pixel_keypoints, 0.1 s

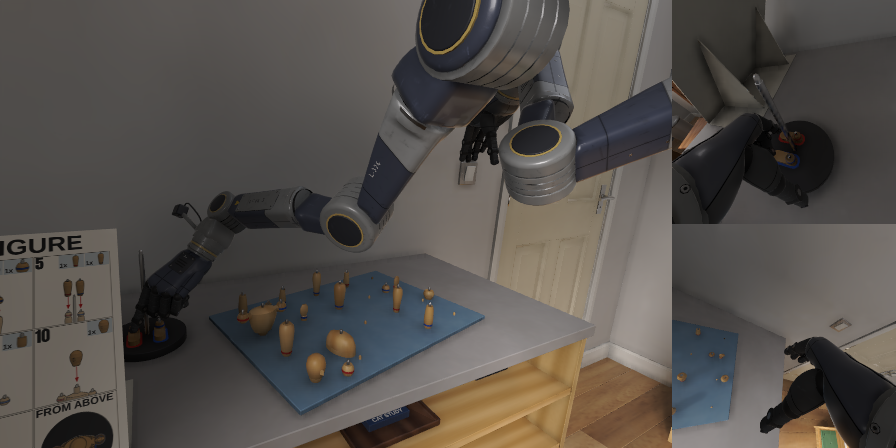R 322 -149 822, -4 97 22, -19 -22 96, 96, tips 15 -12 123, 21 106 124, 4 106 125, -13 107 122, -28 104 102. L -340 175 709, -32 88 34, 42 -19 89, 70, tips 16 12 123, 15 -104 124, 6 -44 74, -10 -40 66, -22 -39 59. Base. Camera 394, 4 -97 -22

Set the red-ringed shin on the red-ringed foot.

R647317500656402500627398500 L339552501346618498309643505t499496500i500502500m500500500r500500500l500500500 B500500500
